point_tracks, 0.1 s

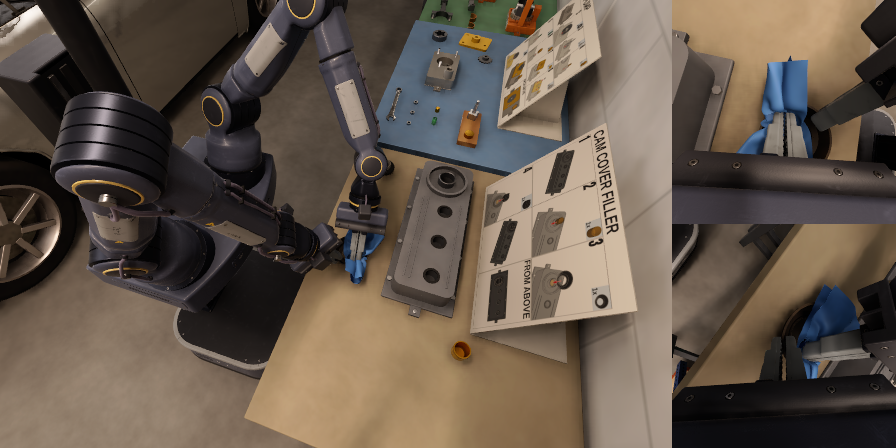R -2 77 814, 47 26 84, 74 -64 -21, 4. L 48 74 815, -11 91 40, -98 -17 11, 2. Base. Camera 739, 0 -56 -83
0: (306.3, 245.4, 0.712)
1: (330.2, 259.2, 0.816)
2: (337.8, 252.8, 0.811)
10: (362.4, 207.1, 0.767)
11: (350.6, 253.9, 0.816)
12: (359.9, 255.5, 0.813)
base: (0.000, 0.000, 0.000)

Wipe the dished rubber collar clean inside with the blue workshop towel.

0: (306.2, 245.7, 0.713)
1: (330.3, 259.0, 0.817)
2: (336.6, 253.5, 0.813)
10: (356.8, 207.7, 0.767)
11: (345.7, 254.5, 0.816)
12: (354.1, 256.0, 0.814)
base: (0.000, 0.000, -0.001)
